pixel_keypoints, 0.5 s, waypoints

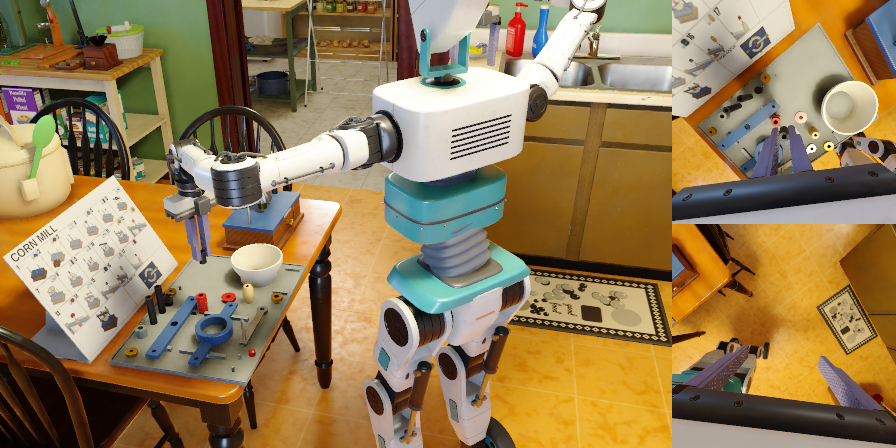R 397 -459 1853, 3 87 49, 86 -27 43, 128. L -324 70 1540, 3 87 49, 69 -37 63, 17. Base. Camera 1732, -3 -87 -49

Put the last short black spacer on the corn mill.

R638200500 L386387569395450561387452572 B500500500
